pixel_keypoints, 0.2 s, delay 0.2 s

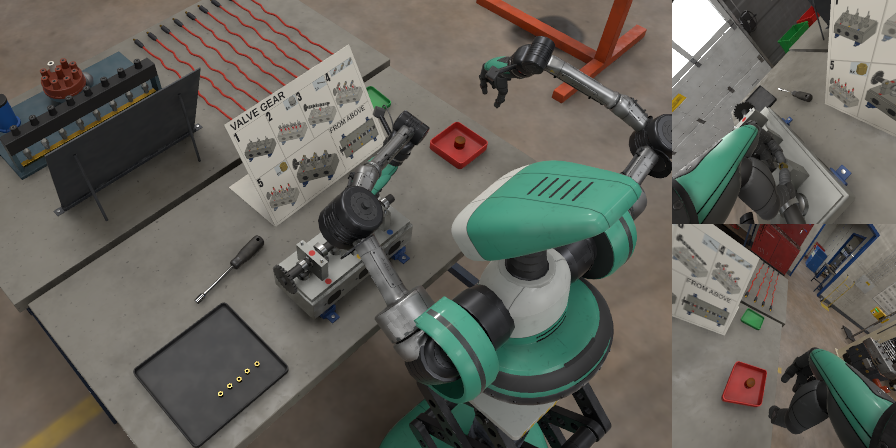R 383 -316 1683, 2 61 79, -43 -71 55, 23, tips 15 21 125, 15 73 125, 6 44 74, -10 40 66, -21 39 59. L 70 -60 1618, 2 60 80, 87 -41 29, 0, tips 18 -35 106, 19 -56 108, 7 -44 68, -10 -40 61, -21 -39 55. Base. Camera 1404, -2 -61 -80

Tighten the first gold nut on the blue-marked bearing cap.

R661250499657315501649302498t500500500i500500500m500500500r500500500l501500500 L528409500530462497524460503t500496498i501506497m500500496r500499497l500499498 B500500500
